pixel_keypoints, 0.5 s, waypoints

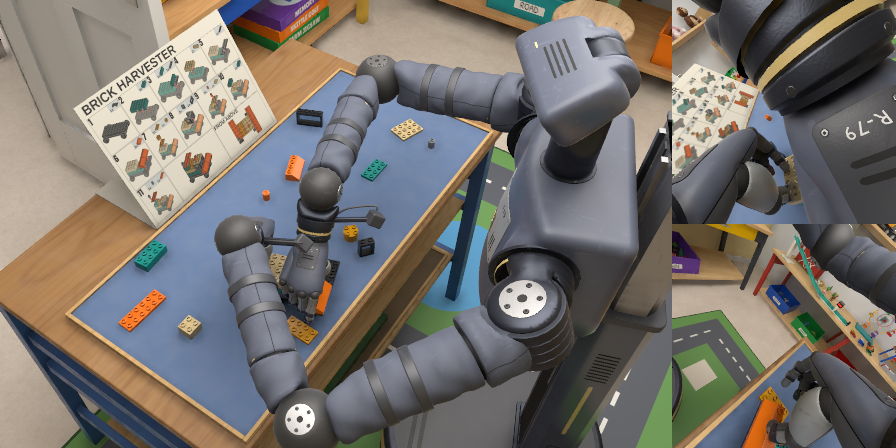R -39 145 1236, 0 64 77, -26 74 -61, 30, tips 13 15 124, 15 77 126, 6 44 74, -10 40 66, -21 39 59. L -134 70 1285, -1 65 76, -7 76 -65, 7, tips 14 -31 124, 15 -63 126, 7 -44 74, -10 -41 66, -21 -39 59. Base. Camera 1859, 0 -65 -76

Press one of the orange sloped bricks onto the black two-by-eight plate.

R475558504480603501474633503t503505500i500500499m500500500r500500500l500500499 L423496504427567503429547505t504501501i500500500m500500500r500500500l500500500
